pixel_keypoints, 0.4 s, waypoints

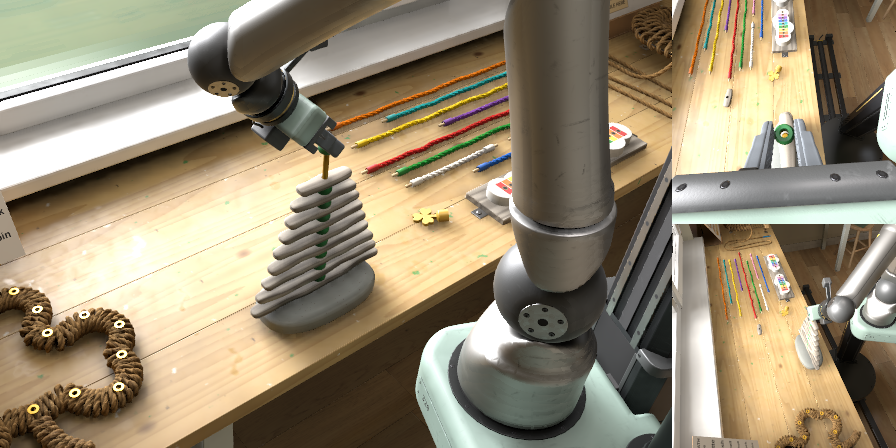R -13 -108 989, 47 30 83, 64 53 -56, 22. Base. Camera 1617, 7 -76 -65

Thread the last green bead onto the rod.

R440344518483393510493404523 B500500500
